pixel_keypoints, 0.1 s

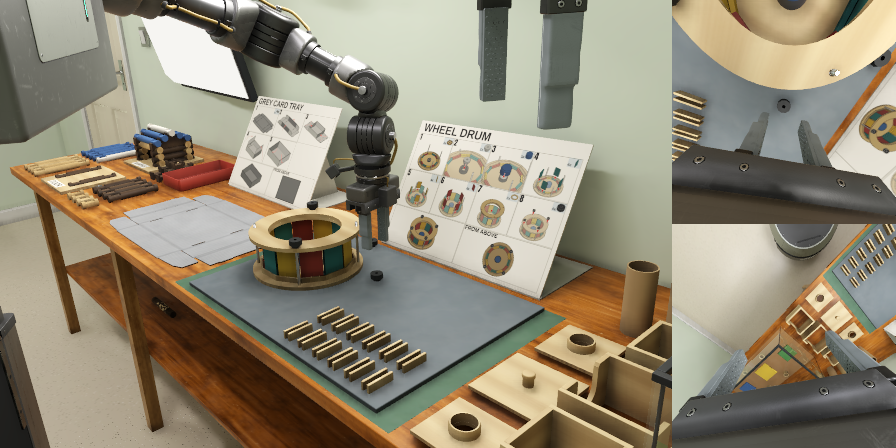R 140 -97 459, 6 93 35, -10 -35 93, 110. L 77 30 1194, 6 93 35, 66 -30 69, 42. Base. Camera 552, -6 -93 -35

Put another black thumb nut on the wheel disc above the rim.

R688097501 L536448506547526505528541506
